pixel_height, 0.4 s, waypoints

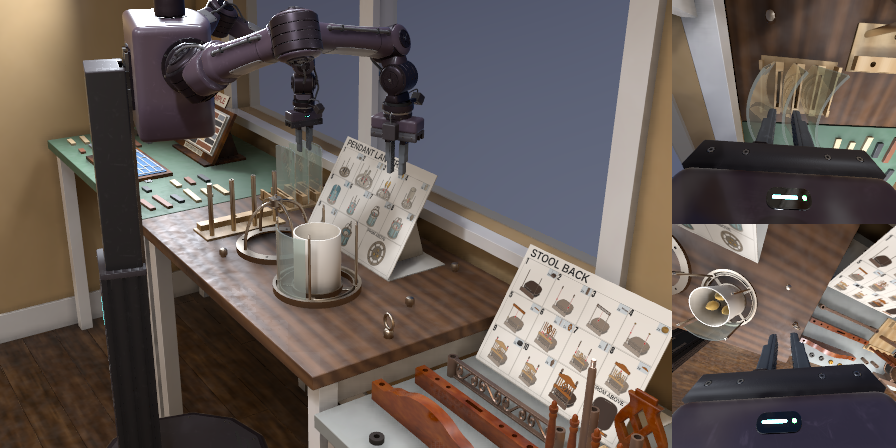R 137 622 1840, 0 100 0, 87 0 -50, 18. L -101 812 2614, 0 100 0, -86 0 -51, 22. Base. Camera 990, 0 38 92, 100 0 0

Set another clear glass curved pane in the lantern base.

R395167368500500500500 L303150165500500500500 B500500500
